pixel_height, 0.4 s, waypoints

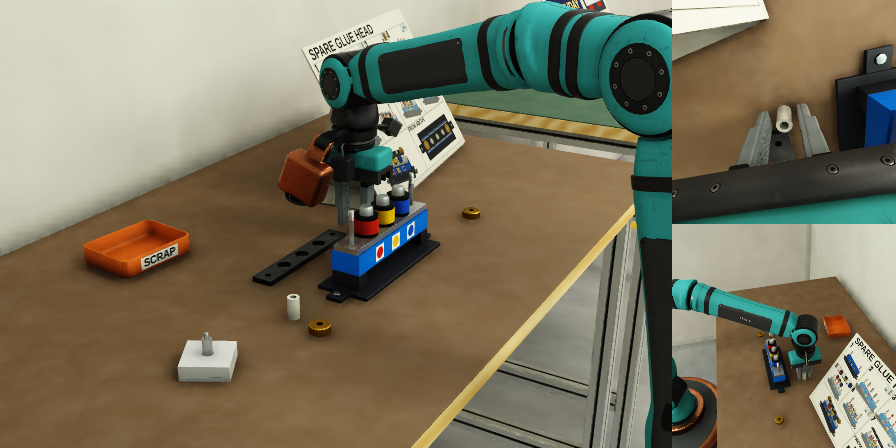R 23 550 1333, 0 100 0, 85 0 -53, 30. Camera 573, 0 39 92, 100 1 0

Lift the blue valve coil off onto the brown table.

R360166114
